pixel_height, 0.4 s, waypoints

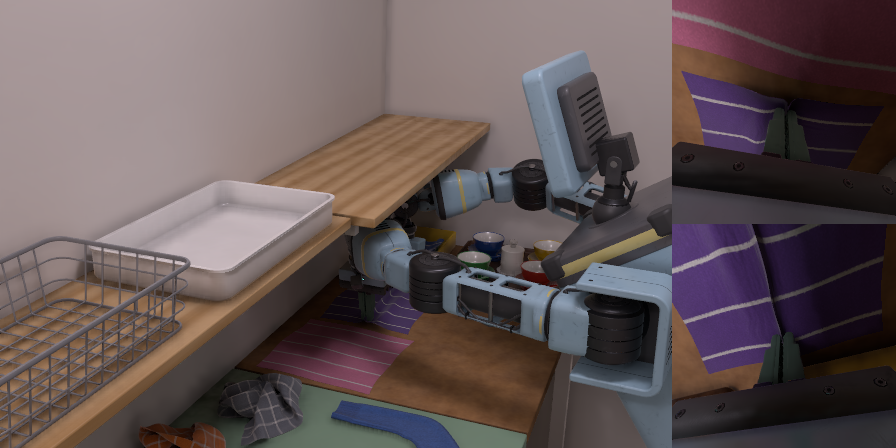R 156 828 1935, -5 99 -9, -89 -1 45, 2. L 75 827 1754, 7 99 11, -89 1 45, 2. Base. Camera 842, 0 33 94, 100 0 0

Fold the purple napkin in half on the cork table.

R397280022500500500501 L366311022500499501501 B500500500
